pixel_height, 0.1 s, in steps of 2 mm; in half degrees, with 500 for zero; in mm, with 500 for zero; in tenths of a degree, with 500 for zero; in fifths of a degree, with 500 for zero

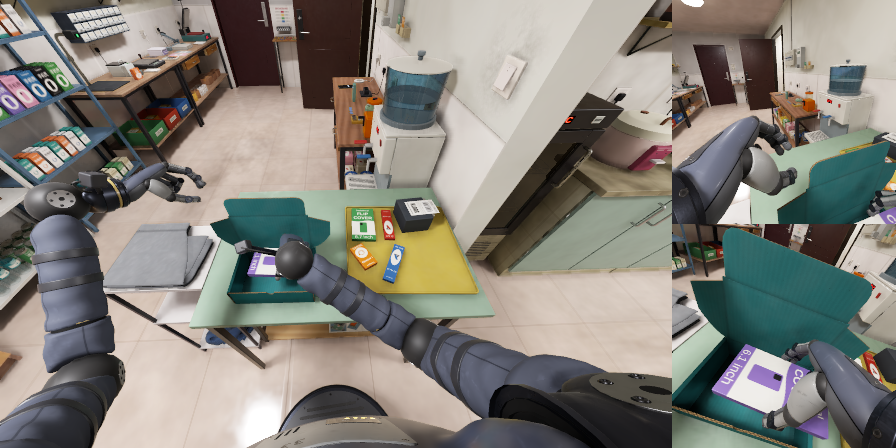R -153 544 350, -33 94 4, 5 -2 100, 85, tips 15 -3 124, 24 97 125, 6 97 125, -10 43 56, -22 41 51. L -348 362 437, 63 72 28, 2 35 -94, 26, tips 15 -26 124, 24 -67 125, 6 -68 125, -10 -40 66, -21 -39 60. Base. Head -8 48. Camera 1488, 0 74 67, 100 0 0

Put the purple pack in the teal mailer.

R272260470500494500485t501515501i500492501m500493500r500499500l501499501 L196190563500500500501t500500500i500500500m500500500r499500500l500500500 B500500500 E500500
